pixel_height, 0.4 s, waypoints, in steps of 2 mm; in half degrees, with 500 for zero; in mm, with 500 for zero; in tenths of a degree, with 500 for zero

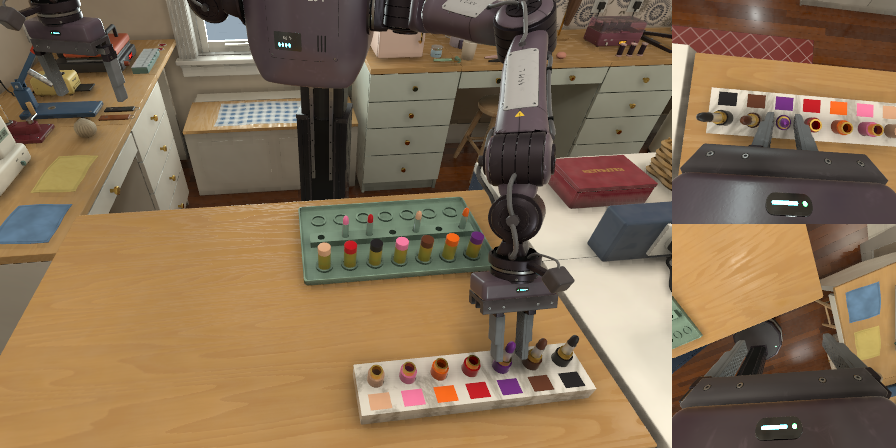R -444 316 718, 0 100 0, -98 0 18, 110. L 267 544 333, 5 88 -48, -99 0 -12, 28. Base. Camera 1500, 1 66 75, 100 -1 0

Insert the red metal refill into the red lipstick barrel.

R090090592 L511322504 B500500500
